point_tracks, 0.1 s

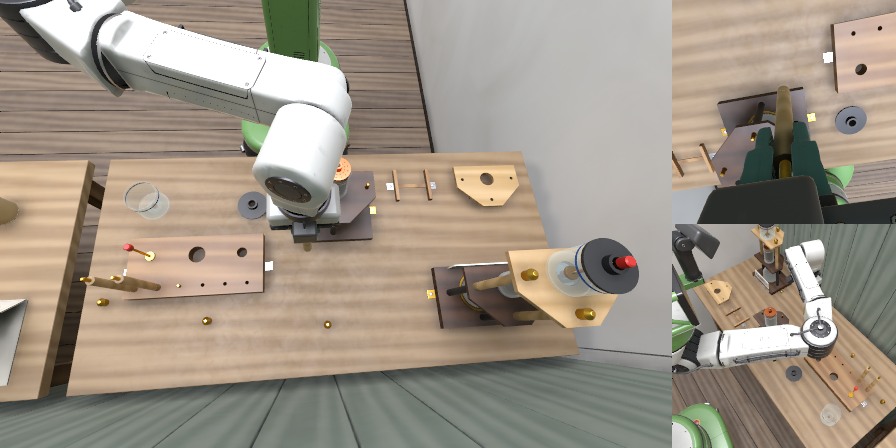R -51 8 505, -7 32 95, -100 4 -9, 17. Base. Camera 1541, 7 -31 -95
0: (302.5, 199.9, 0.391)
1: (315.7, 227.1, 0.506)
2: (293.8, 228.1, 0.503)
base: (0.000, 0.000, 0.000)

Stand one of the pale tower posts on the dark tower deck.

0: (336.8, 174.6, 0.402)
1: (337.4, 206.9, 0.517)
2: (325.8, 207.3, 0.515)
